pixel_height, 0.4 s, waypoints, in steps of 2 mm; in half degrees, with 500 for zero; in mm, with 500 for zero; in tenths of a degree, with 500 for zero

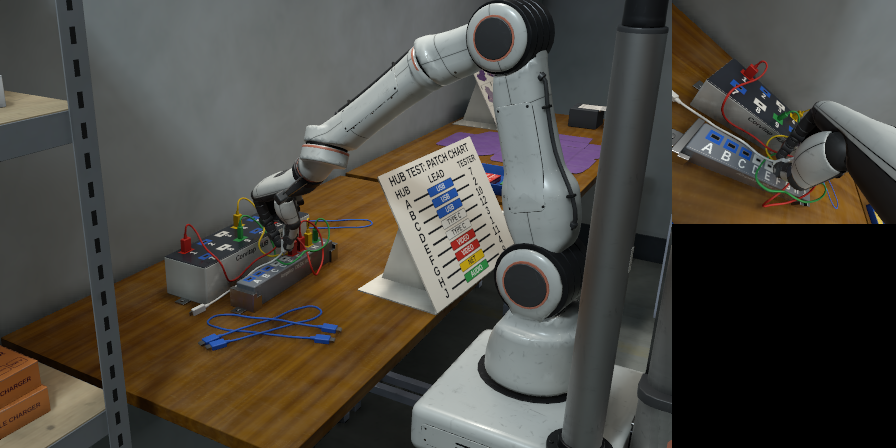R -110 587 1439, 8 97 25, -75 -11 65, 0, tips 19 52 176, 23 76 178, 10 64 89, -14 61 80, -32 60 72. Base. Camera 1560, 0 36 93, 100 -1 0

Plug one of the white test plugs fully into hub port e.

R282240485483506509500t504516495i503486495m500500500r500500500l500500500 B500500500
